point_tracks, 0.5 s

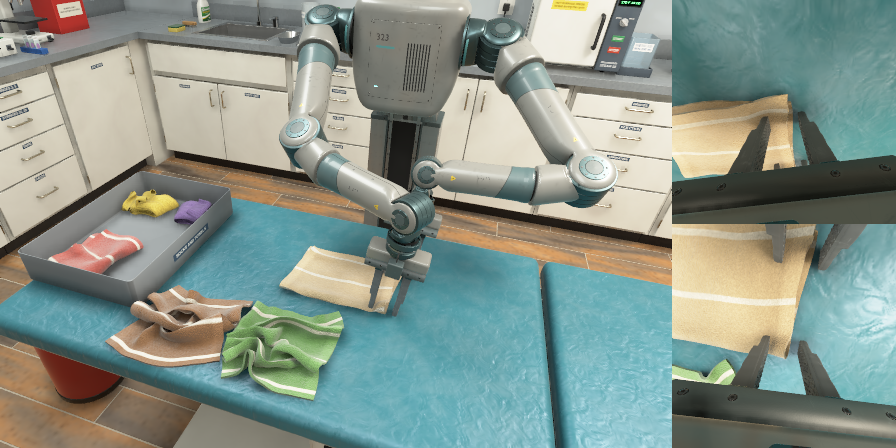R 110 185 996, -14 80 58, 94 29 -17, 44. L 153 118 1093, -23 92 32, 94 29 -19, 44. Base. Camera 724, 3 -83 -56
0: (394.7, 265.2, 0.926)
1: (369.6, 299.7, 1.002)
2: (396.7, 308.9, 0.991)
10: (409.6, 226.2, 1.055)
11: (408.5, 274.4, 1.087)
12: (383.9, 266.3, 1.099)
base: (0.000, 0.000, 0.000)

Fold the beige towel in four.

0: (392.2, 266.4, 0.929)
1: (369.1, 301.2, 1.005)
2: (392.7, 309.2, 0.995)
10: (407.4, 226.8, 1.058)
11: (404.8, 274.3, 1.091)
12: (383.4, 267.3, 1.101)
